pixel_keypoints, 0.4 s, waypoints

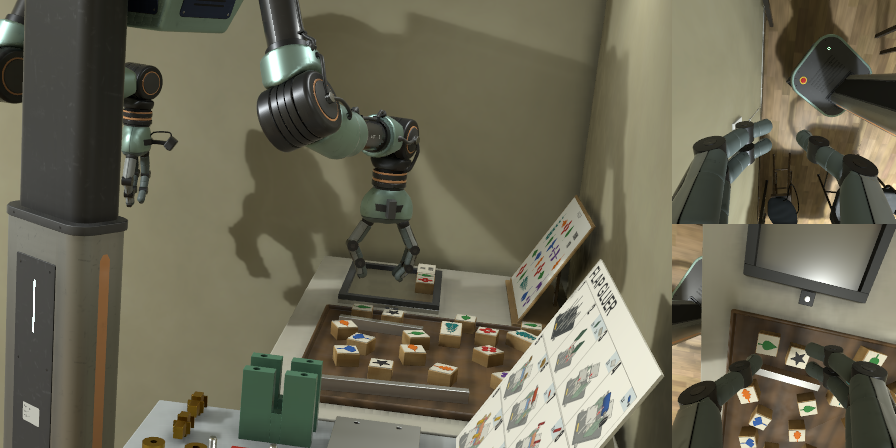R 78 80 1848, -8 97 22, 99 5 16, 46, tips 0 -32 146, 12 31 147, -12 31 146. L -411 -55 2151, -9 97 21, -8 21 -98, 25, tips 0 22 145, 12 -21 146, -12 -21 146. Base. Camera 560, 9 -97 -21

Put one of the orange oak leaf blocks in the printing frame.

R516498441490604438530603445t500500500i500500500m500500500 L301371500294461498301454501t500501499i500500500m500500500 B500500500
